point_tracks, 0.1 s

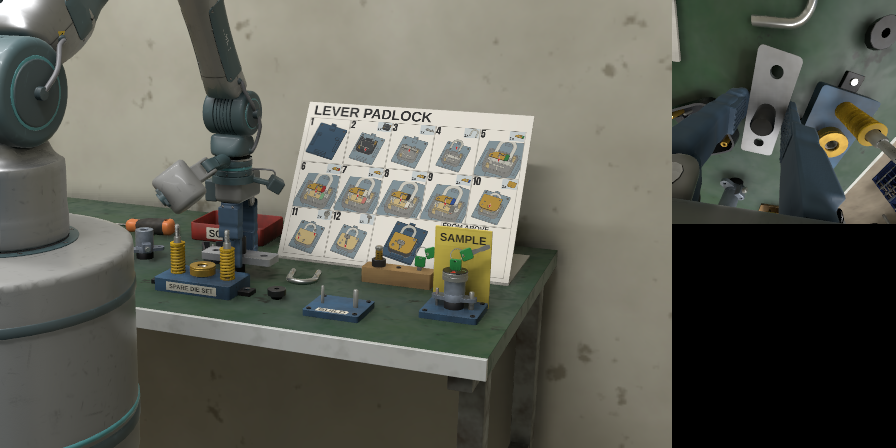R -171 59 1729, -1 97 24, -35 22 -91, 43. Base. Camera 518, 1 -97 -25
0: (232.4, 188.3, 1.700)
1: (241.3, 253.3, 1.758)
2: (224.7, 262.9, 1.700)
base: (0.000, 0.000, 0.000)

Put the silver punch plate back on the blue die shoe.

0: (232.6, 187.9, 1.699)
1: (239.8, 253.9, 1.752)
2: (226.7, 261.5, 1.706)
